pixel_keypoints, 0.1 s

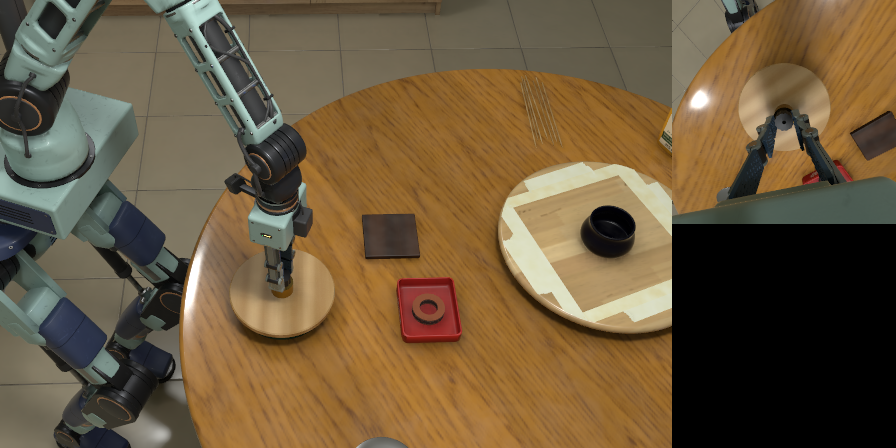R -91 79 1394, -2 63 77, 32 -73 61, 29. Base. Camera 1224, 2 -63 -77

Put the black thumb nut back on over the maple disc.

R442499498442574505447561492
